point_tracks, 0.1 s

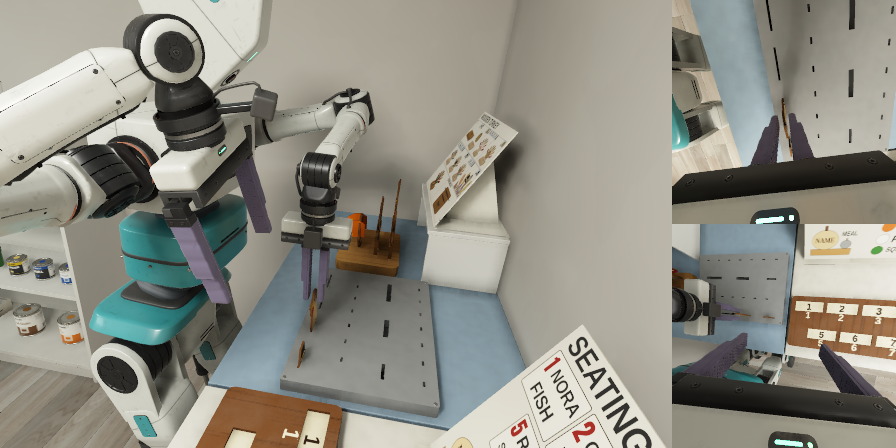R -124 42 526, 16 81 57, -22 59 -78, 128. L -45 142 810, -6 92 39, 98 13 -14, 18. Base. Camera 531, 7 -92 -39
0: (211.5, 175.3, 0.458)
1: (262.1, 221.9, 0.583)
2: (216.6, 295.1, 0.468)
10: (315.7, 239.3, 0.763)
11: (322.1, 293.6, 0.807)
12: (304.0, 290.9, 0.812)
base: (0.000, 0.000, 0.000)

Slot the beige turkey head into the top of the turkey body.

0: (211.5, 175.4, 0.458)
1: (262.1, 222.0, 0.583)
2: (216.6, 295.2, 0.468)
10: (315.5, 244.3, 0.768)
11: (321.8, 298.2, 0.811)
12: (303.8, 295.4, 0.817)
